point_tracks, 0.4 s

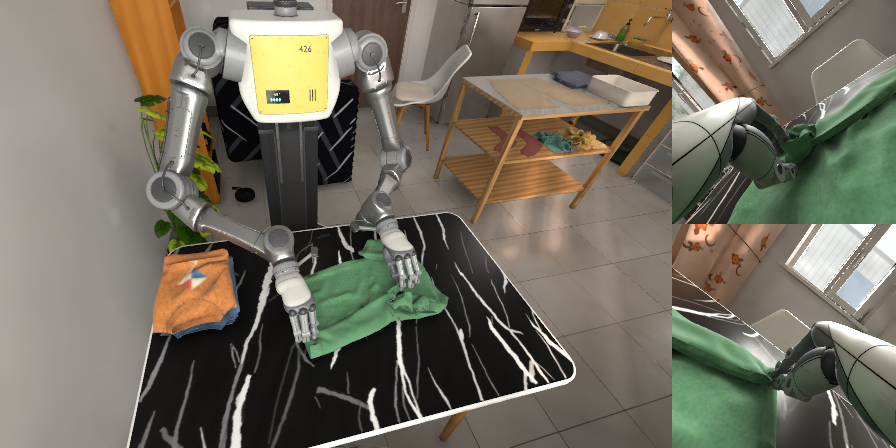R -62 261 744, 15 96 25, 34 19 -92, 0, tips 18 45 134, 26 55 136, 4 52 134, -11 51 131. L 176 163 863, 16 97 18, -32 -12 94, 22, tips 15 -31 134, 25 -69 135, 7 -70 135, -12 -70 132. Base. Camera 1461, 4 -74 -67
0: (299.9, 287.4, 0.715)
1: (307.6, 331.4, 0.753)
2: (309.8, 335.7, 0.735)
3: (0.018, 0.045, 0.134)
4: (0.026, 0.055, 0.136)
5: (0.004, 0.052, 0.134)
6: (-0.011, 0.051, 0.131)
10: (393.7, 240.4, 0.841)
11: (395.5, 280.2, 0.883)
12: (403.4, 284.8, 0.843)
13: (0.015, -0.031, 0.134)
14: (0.025, -0.069, 0.135)
15: (0.007, -0.070, 0.135)
16: (-0.012, -0.070, 0.132)
base: (0.000, 0.000, 0.000)

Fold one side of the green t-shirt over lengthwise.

0: (299.9, 287.2, 0.714)
1: (307.6, 331.2, 0.753)
2: (309.9, 335.6, 0.735)
3: (0.024, 0.088, 0.108)
4: (0.018, 0.027, 0.121)
5: (0.005, 0.040, 0.127)
6: (-0.011, 0.051, 0.132)
10: (393.0, 231.0, 0.842)
11: (394.0, 270.5, 0.888)
12: (401.8, 275.2, 0.849)
